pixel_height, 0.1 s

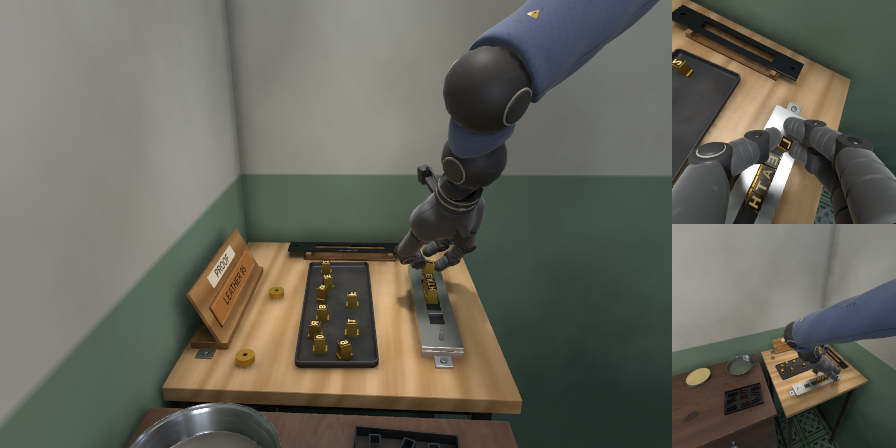R 152 347 727, -5 80 60, 95 -15 29, 4, tips 0 -14 177, 15 9 177, -15 16 179. Base. Camera 406, -1 36 93, 100 1 0

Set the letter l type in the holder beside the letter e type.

R428257058500500500496t500505498i500500500m500494498 B500500500
